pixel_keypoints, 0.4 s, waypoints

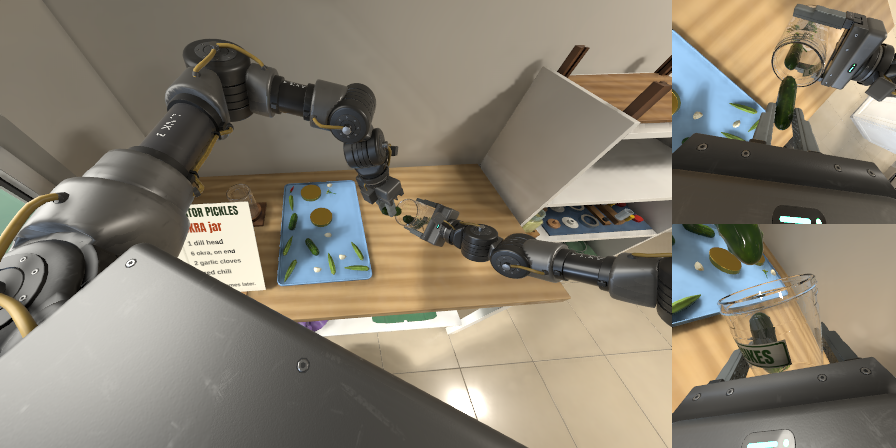R 253 -30 721, -48 -37 80, 36 -91 -20, 83. L 142 -41 620, 39 56 73, 58 47 -67, 24. Base. Head 26 53. Camera 723, 0 -59 -80

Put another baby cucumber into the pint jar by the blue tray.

R609506499571503498583465501 L544431529559481526550473517 B500500500 E500500
